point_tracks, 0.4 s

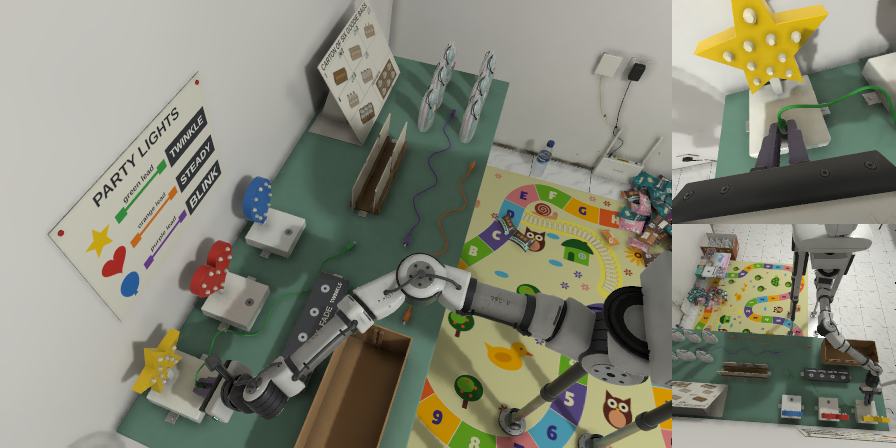R -290 353 1034, -72 16 68, 37 -74 56, 11. Base. Camera 1105, 0 -59 -80
0: (232.7, 390.4, 0.953)
1: (197.3, 392.7, 1.025)
2: (204.9, 379.2, 1.043)
base: (0.000, 0.000, 0.000)

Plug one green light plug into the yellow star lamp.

0: (234.0, 392.7, 0.967)
1: (200.5, 392.4, 1.043)
2: (205.4, 383.7, 1.054)
